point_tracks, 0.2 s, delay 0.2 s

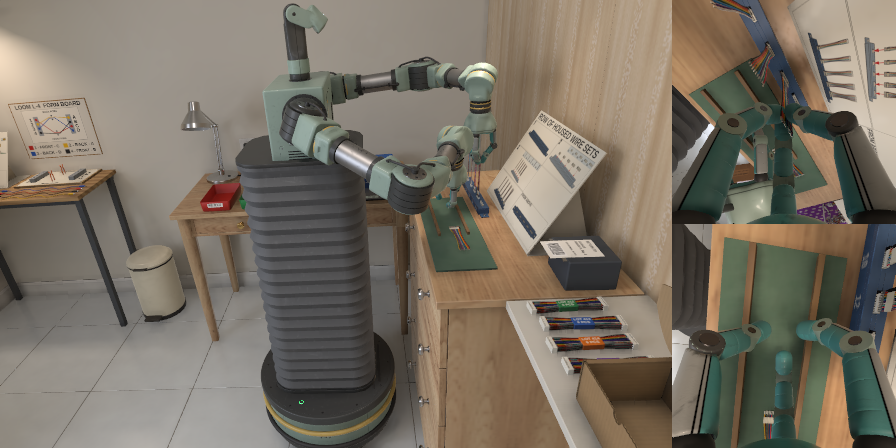R 341 -80 1407, 10 59 80, 92 25 -30, 29, tips 0 -22 147, 19 11 147, -20 11 146. L 438 -198 1406, 12 88 47, 99 -11 -5, 0, tips 0 9 146, 5 -3 145, -6 -4 146. Base. Camera 1588, -9 -89 -45
0: (449.9, 170.1, 1.311)
1: (438.2, 195.0, 1.415)
2: (454.0, 198.6, 1.400)
3: (0.000, -0.022, 0.147)
4: (0.019, 0.011, 0.147)
5: (-0.020, 0.011, 0.146)
10: (479.0, 119.8, 1.350)
11: (481.3, 157.9, 1.406)
12: (474.7, 158.6, 1.407)
13: (0.000, 0.009, 0.146)
14: (0.005, -0.003, 0.145)
15: (-0.006, -0.004, 0.146)
base: (0.000, 0.000, 0.000)

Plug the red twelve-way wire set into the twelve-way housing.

0: (449.9, 170.1, 1.311)
1: (438.1, 195.0, 1.415)
2: (454.0, 198.7, 1.400)
3: (0.000, -0.023, 0.147)
10: (479.0, 121.5, 1.352)
11: (482.4, 159.2, 1.407)
12: (473.6, 160.3, 1.409)
13: (0.000, -0.005, 0.138)
14: (-0.013, 0.008, 0.132)
15: (0.012, 0.007, 0.132)
